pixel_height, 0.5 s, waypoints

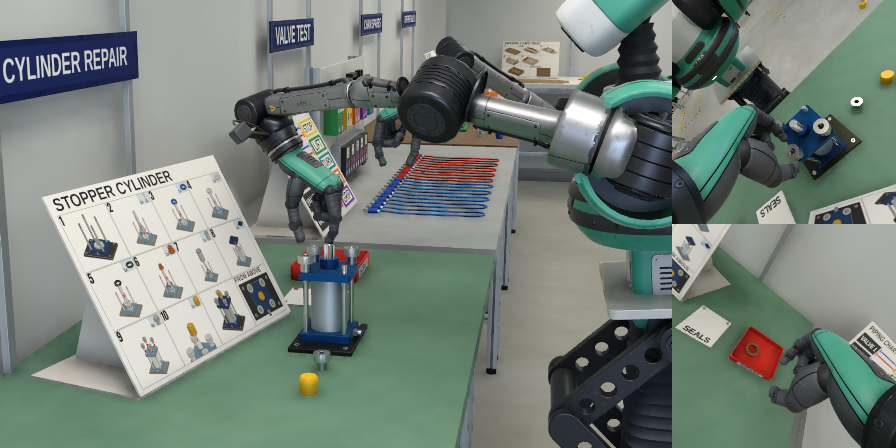R 115 294 1869, 0 100 0, -98 0 21, 22, tips 15 22 124, 15 73 126, 7 44 74, -10 40 66, -21 39 59. L -33 364 1535, 0 100 0, -92 0 38, 20, tips 16 -23 124, 15 -71 126, 6 -44 72, -10 -40 63, -22 -39 58. Base. Camera 525, 0 22 98, 100 0 0

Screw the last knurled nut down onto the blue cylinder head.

R396159230t500499500i500499500m500500500r500500499l500501499 L316225187500409500501t499500500i500500500m500500501r500500503l500500502 B500500500
